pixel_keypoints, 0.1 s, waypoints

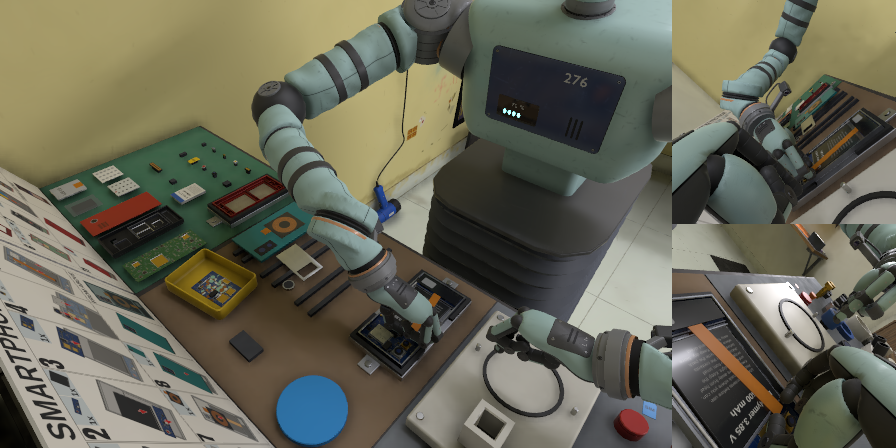R 104 163 619, 5 79 61, 82 32 -47, 5, tips 14 27 91, 15 52 91, 5 37 62. L 202 152 531, -34 50 80, 74 66 -10, 0, tips 18 -37 67, 15 -40 104, 5 -37 62. Base. Camera 537, 1 -77 -64

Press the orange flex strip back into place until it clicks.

R575582502564665500577675504t500504500i500495500m500500500 L740636501670693500657676500t500500500i500500500m500500500 B500500500
